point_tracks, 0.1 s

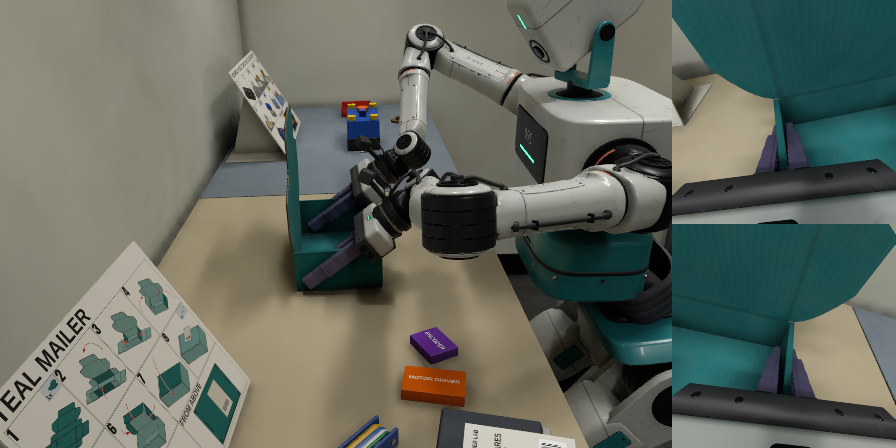R -45 -5 1278, -78 56 29, -5 -51 86, 14. L -44 97 1065, -77 59 25, 1 -37 93, 11. Base. Camera 1358, -5 -91 -42
0: (357.9, 188.8, 1.243)
1: (314.5, 224.8, 1.263)
2: (314.2, 216.8, 1.292)
10: (362.3, 237.9, 1.035)
11: (311.0, 273.1, 1.079)
12: (310.2, 280.8, 1.050)
base: (0.000, 0.000, 0.000)

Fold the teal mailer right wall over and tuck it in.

0: (355.6, 188.7, 1.242)
1: (310.9, 222.7, 1.264)
2: (311.1, 215.3, 1.291)
10: (362.6, 237.3, 1.036)
11: (309.7, 268.6, 1.085)
12: (309.0, 280.7, 1.043)
